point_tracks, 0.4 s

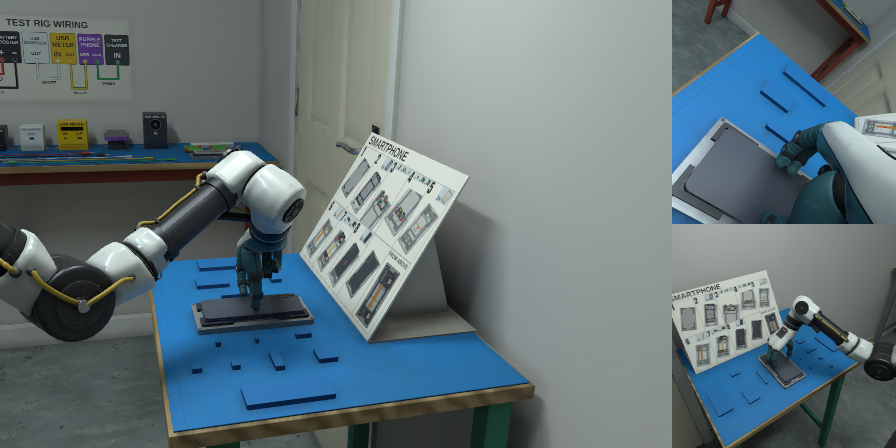R -140 119 1128, -4 96 28, -30 -28 91, 44, tips 15 17 124, 24 76 125, 6 76 125, -10 40 66, -22 39 60. Base. Camera 480, 4 -96 -28
0: (251.3, 225.3, 1.094)
1: (254.5, 301.6, 1.099)
2: (247.4, 287.0, 1.157)
3: (0.015, 0.017, 0.124)
4: (0.024, 0.076, 0.125)
5: (0.006, 0.076, 0.125)
6: (-0.010, 0.040, 0.066)
7: (-0.022, 0.039, 0.060)
base: (0.000, 0.000, 0.000)

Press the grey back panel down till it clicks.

0: (251.3, 231.2, 1.097)
1: (254.6, 307.4, 1.101)
2: (247.5, 292.3, 1.161)
3: (0.015, 0.016, 0.124)
5: (0.006, 0.077, 0.125)
6: (-0.010, 0.040, 0.065)
7: (-0.021, 0.039, 0.059)
